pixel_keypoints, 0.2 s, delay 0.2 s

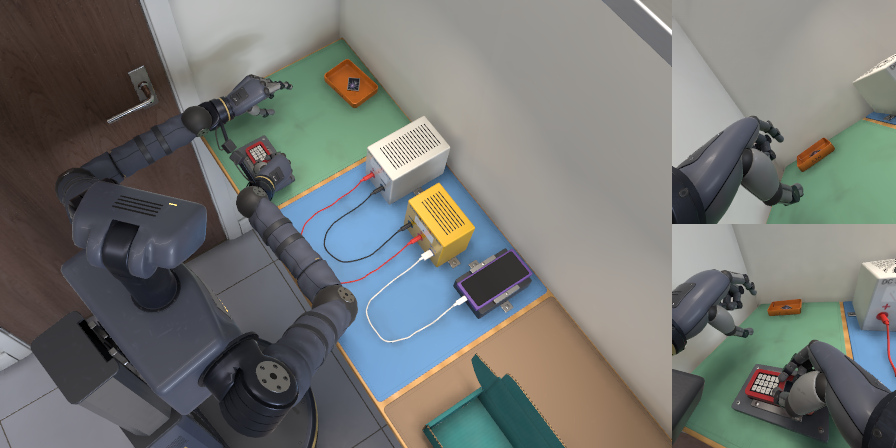R -178 -160 1707, -38 -25 89, 84 -49 22, 3, tips 16 32 123, 16 57 123, 6 43 72, -10 40 64, -21 39 58. L -141 -312 1697, 62 -7 78, -57 64 51, 47, tips 15 -4 123, 15 -89 124, 6 -43 74, -10 -40 66, -21 -39 59. Base. Camera 2372, 0 -42 -91

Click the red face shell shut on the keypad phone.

R444422512424415510436406512t498493502i498511503m500500502r500500502l500500502 L408308500435330501451296499t500500500i500500500m500500500l500500500 B500500500
